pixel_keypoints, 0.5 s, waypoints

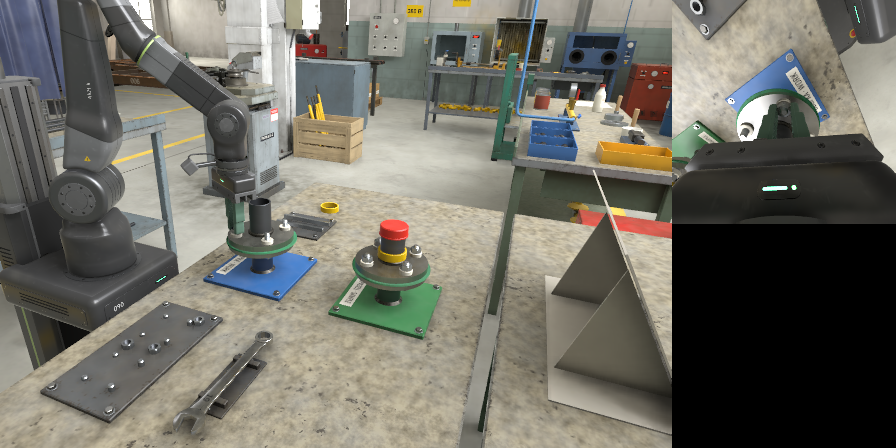R -216 4 974, -3 92 40, -62 -33 71, 18. Base. Camera 523, 3 -92 -40

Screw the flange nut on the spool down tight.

R396422499403508491397494508 B500499500
